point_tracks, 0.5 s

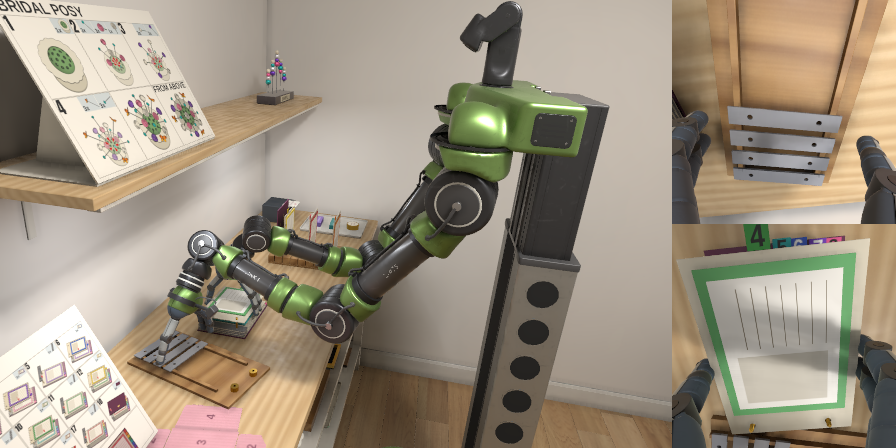R -287 224 1357, -6 93 36, 98 12 -17, 126, tips 0 -74 145, 12 71 146, -12 71 147. L -361 282 1167, -12 91 39, -45 29 -84, 126, tips 0 79 143, 12 -77 144, -12 -77 144. Base. Camera 760, 6 -93 -36
0: (231.1, 264.9, 1.314)
1: (207.4, 299.7, 1.369)
2: (256.9, 307.7, 1.345)
3: (0.000, -0.074, 0.145)
4: (0.012, 0.071, 0.146)
5: (-0.012, 0.071, 0.147)
10: (184.4, 298.1, 1.120)
11: (161.2, 357.1, 1.105)
12: (204.8, 326.5, 1.228)
13: (0.000, 0.079, 0.143)
14: (0.012, -0.077, 0.144)
15: (-0.012, -0.077, 0.144)
base: (0.000, 0.000, 0.000)

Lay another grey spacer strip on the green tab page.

0: (231.2, 272.2, 1.321)
1: (209.8, 306.8, 1.376)
2: (254.8, 314.2, 1.354)
3: (0.000, -0.066, 0.147)
4: (0.012, 0.066, 0.149)
5: (-0.012, 0.064, 0.149)
10: (185.8, 307.3, 1.129)
11: (162.4, 366.1, 1.112)
12: (205.7, 335.4, 1.236)
14: (0.012, -0.078, 0.145)
15: (-0.012, -0.077, 0.145)
